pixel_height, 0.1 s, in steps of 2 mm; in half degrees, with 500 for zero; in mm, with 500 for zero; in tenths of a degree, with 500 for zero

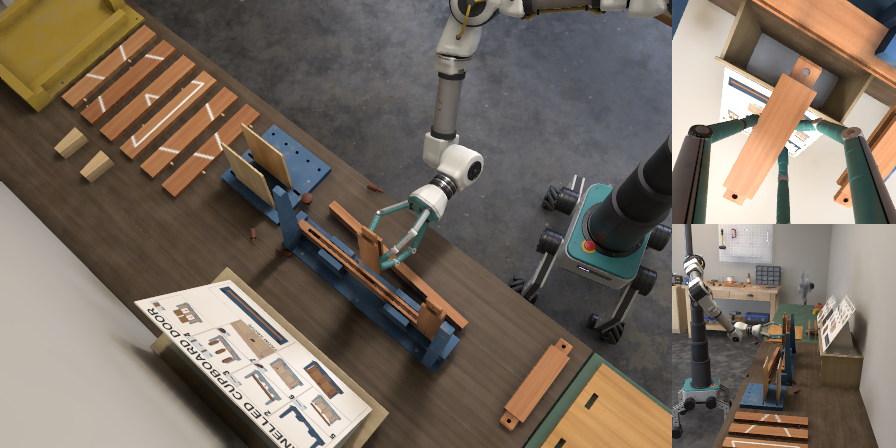R 1 1223 398, -67 2 -74, 74 -3 -67, 49, tips 0 -45 203, 22 10 200, -21 11 200. Base. Camera 2255, -7 93 36, 100 8 0

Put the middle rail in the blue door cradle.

R372264505500500500485t500527496i491480494m508480494 B500500500
